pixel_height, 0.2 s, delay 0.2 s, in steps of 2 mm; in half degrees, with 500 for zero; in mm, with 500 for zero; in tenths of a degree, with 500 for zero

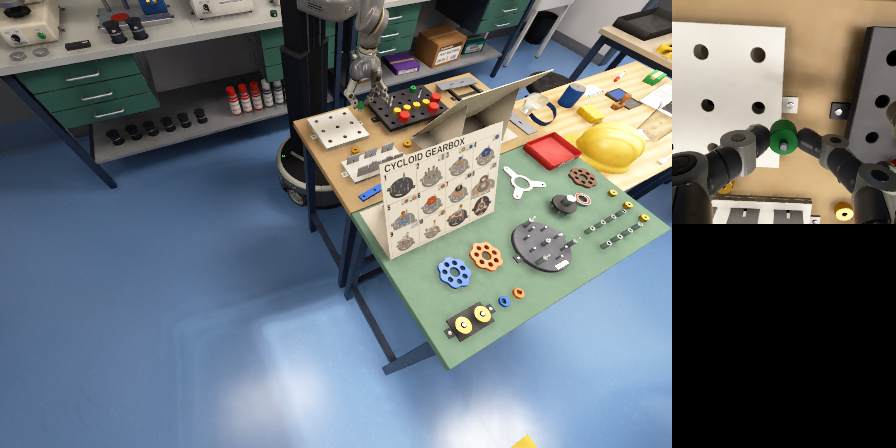R 125 663 991, 0 100 -1, 90 1 45, 20, tips 0 -23 176, 30 95 176, 0 20 178, -30 98 175. Base. Camera 1588, 3 84 54, 100 -4 0

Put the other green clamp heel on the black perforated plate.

R377090461501500500486t500510497i500499500m500482494r500497501 B500500500
